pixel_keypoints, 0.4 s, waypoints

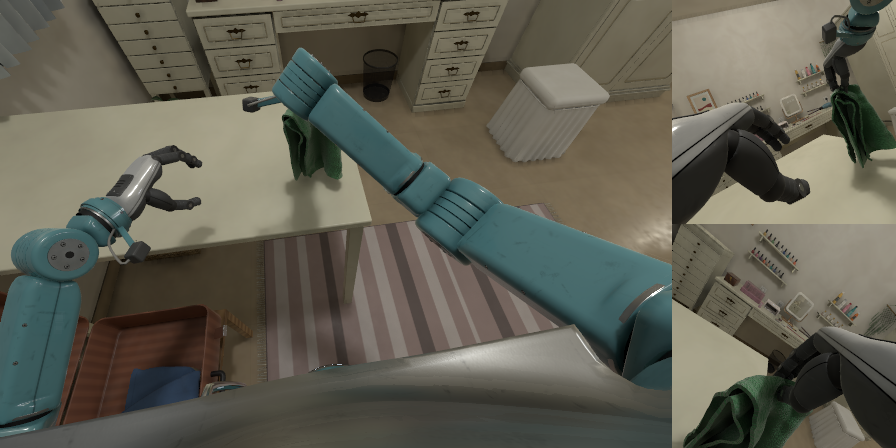R -64 -253 588, -6 19 98, 5 -98 19, 2, tips 4 40 122, 20 53 124, 6 61 127. L -268 -78 527, 41 -7 91, 0 100 7, 54, tips 15 -12 124, 21 -82 126, 4 -82 126. Base. Head -10 58. Camera 1391, 0 -53 -85

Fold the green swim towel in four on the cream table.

R466250531469317527469307524t516534482i500480489m499483491 L290472510353484519352442512t500490499i500508499m500505499 B500500500 E500500
